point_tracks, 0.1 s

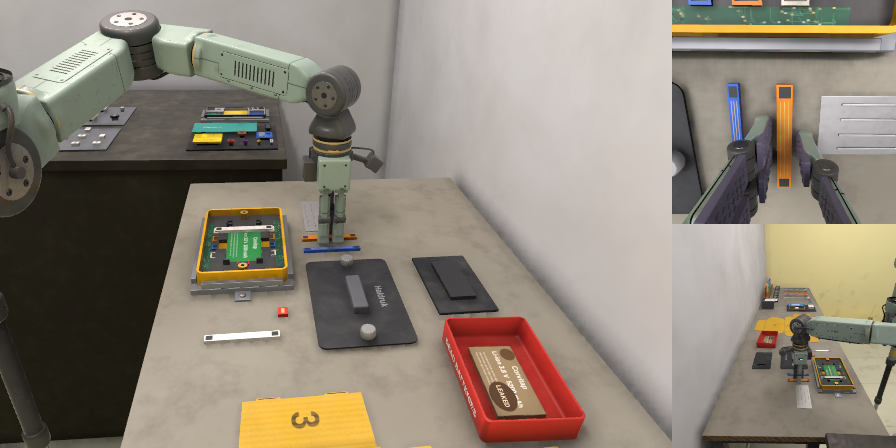R -11 10 910, -3 88 47, -14 -47 87, 21. Base. Camera 459, 3 -88 -47
0: (330.4, 165.6, 0.853)
1: (330.1, 234.5, 0.892)
2: (327.0, 223.4, 0.927)
base: (0.000, 0.000, 0.000)

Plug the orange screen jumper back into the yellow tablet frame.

0: (330.4, 165.4, 0.853)
1: (329.2, 231.6, 0.900)
2: (327.7, 226.0, 0.918)
